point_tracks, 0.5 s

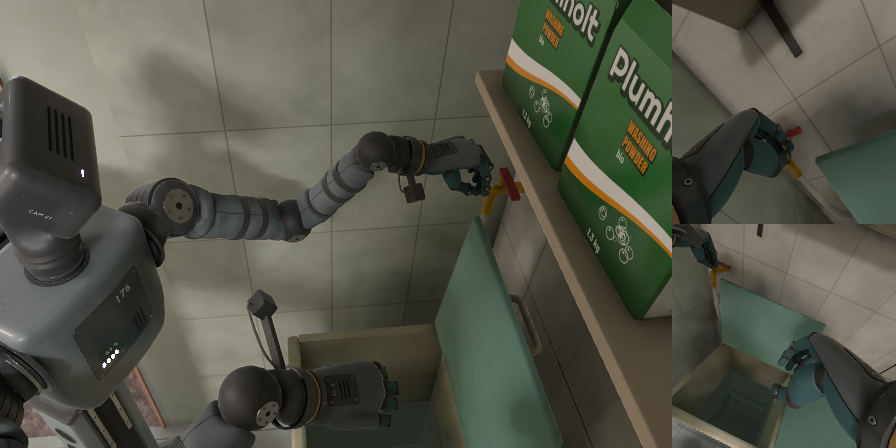R 24 217 772, 5 38 92, 99 -16 2, 30, tips 15 25 124, 21 69 125, 4 69 125, -13 70 121, -28 72 109. L 253 -61 1032, 52 52 68, -82 53 22, 0, tips 13 -42 122, 23 -51 125, 3 -51 125, -12 -51 122, -27 -53 109. Camera 1881, 0 -69 -73
0: (351.2, 375.0, 0.661)
1: (334.5, 391.1, 0.771)
2: (371.5, 384.8, 0.772)
3: (0.015, 0.025, 0.124)
4: (0.021, 0.069, 0.125)
5: (0.004, 0.069, 0.125)
6: (-0.013, 0.070, 0.121)
7: (-0.028, 0.072, 0.109)
10: (452.7, 147.1, 0.951)
11: (473.8, 191.4, 1.035)
12: (483.7, 185.2, 1.030)
13: (0.013, -0.042, 0.122)
14: (0.023, -0.051, 0.125)
15: (0.003, -0.051, 0.125)
16: (-0.012, -0.051, 0.122)
17: (-0.027, -0.053, 0.109)

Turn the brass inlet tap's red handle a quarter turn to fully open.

0: (350.3, 375.4, 0.660)
1: (334.0, 391.6, 0.771)
2: (371.0, 385.3, 0.771)
4: (0.022, 0.069, 0.126)
7: (-0.027, 0.071, 0.110)
10: (411.8, 141.6, 0.935)
11: (436.1, 187.3, 1.019)
12: (446.1, 181.0, 1.015)
13: (0.014, -0.039, 0.124)
14: (0.022, -0.053, 0.126)
15: (0.003, -0.051, 0.126)
16: (-0.012, -0.050, 0.122)
17: (-0.028, -0.053, 0.109)
